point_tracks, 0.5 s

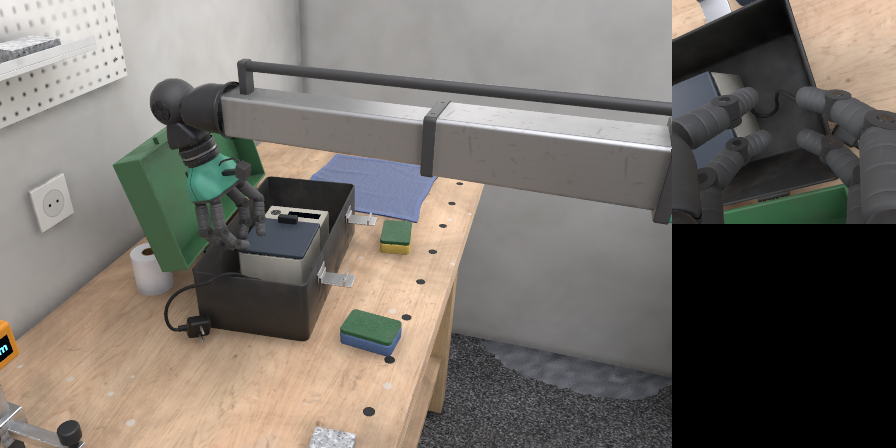R -157 24 995, 36 84 40, -52 53 -67, 26, tips 19 -25 146, 18 17 144, -18 18 144, -18 -17 144. Camera 691, -1 -87 -49
0: (210.5, 174.6, 0.947)
1: (250.3, 229.6, 1.010)
2: (233.3, 244.7, 0.979)
3: (0.019, -0.025, 0.146)
4: (0.018, 0.017, 0.144)
5: (-0.018, 0.018, 0.144)
6: (-0.018, -0.017, 0.144)

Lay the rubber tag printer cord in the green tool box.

0: (170.8, 193.5, 0.881)
1: (217.7, 235.7, 0.971)
2: (207.3, 259.2, 0.935)
3: (0.019, -0.024, 0.146)
4: (0.018, 0.024, 0.146)
5: (-0.018, 0.024, 0.146)
6: (-0.018, -0.024, 0.146)
